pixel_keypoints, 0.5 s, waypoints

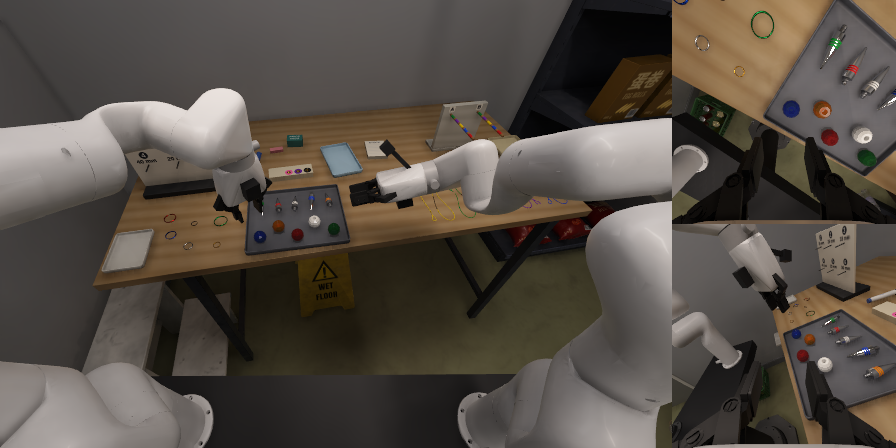R 58 -72 691, -97 21 13, 2 -46 89, 47. L -212 -38 691, -8 60 79, 75 -49 45, 45. Camera 644, 0 -66 -75

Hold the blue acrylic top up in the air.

R578436543529437545530423540 L412433572423473566409498553
